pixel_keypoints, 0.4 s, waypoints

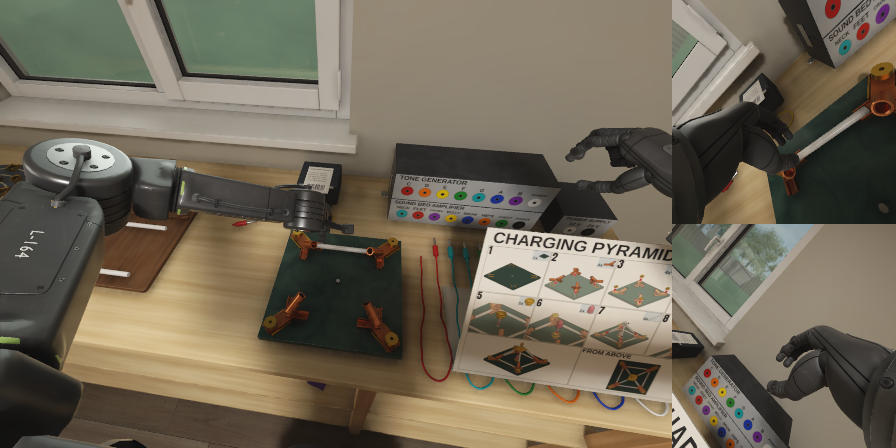R 349 -77 414, -19 5 98, -22 -98 1, 28, tips 13 19 105, 20 59 105, 5 60 105, -8 34 55, -18 33 50. L -29 24 702, 1 67 75, -12 74 -66, 20, tips 13 -23 105, 20 -56 105, 5 -56 105, -8 -34 55, -18 -34 49. Base. Head 8 48. Camera 629, 0 -67 -74

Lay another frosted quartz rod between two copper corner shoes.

R858376499747442499739393500t500500500i500499500r500500499l500500500 L399455453409524455416501463t499500500i500499500m500500500r500500500l501501501 B500500500 E501500
